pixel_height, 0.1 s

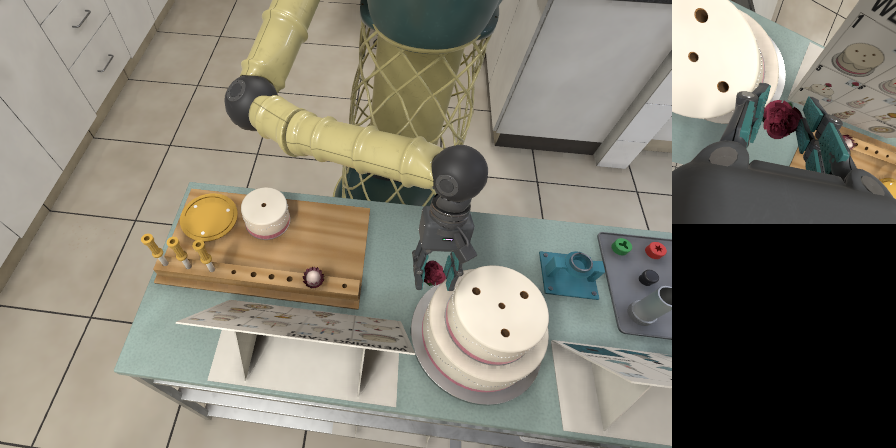R 183 735 353, -1 96 -28, -100 0 4, 46. Camera 991, 0 84 54, 100 1 0

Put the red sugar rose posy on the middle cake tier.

R462278275499493500496
